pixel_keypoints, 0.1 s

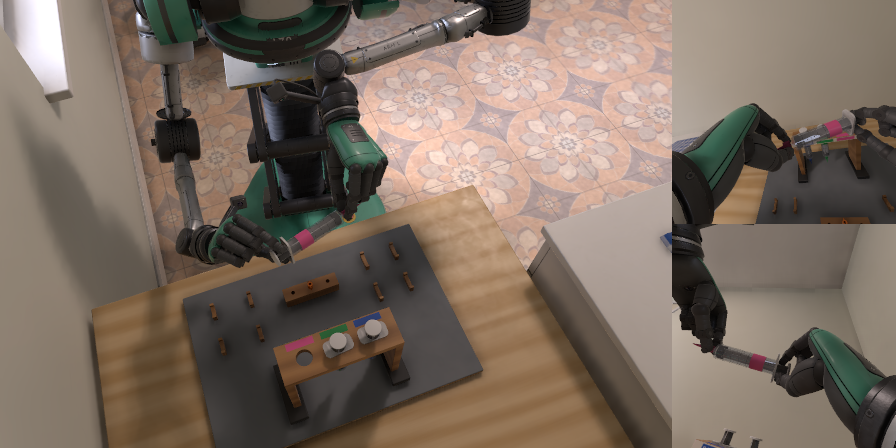R -86 44 807, 86 37 -35, -13 -52 -85, 3, tips 14 35 124, 16 61 125, 7 45 63, -10 43 56, -21 38 54. L 16 -22 839, -8 92 39, -53 -37 76, 0, tips 16 -37 124, 17 -56 125, 7 -45 63, -10 -43 56, -22 -42 51. Base. Camera 1000, -3 -52 -85

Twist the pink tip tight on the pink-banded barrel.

R380496496444545498441537502t506534483i507465481m500500500r500500500l501500500 L506364532506477505513481497t502479491i503522490m500500500r500501500l501500500 B500500500
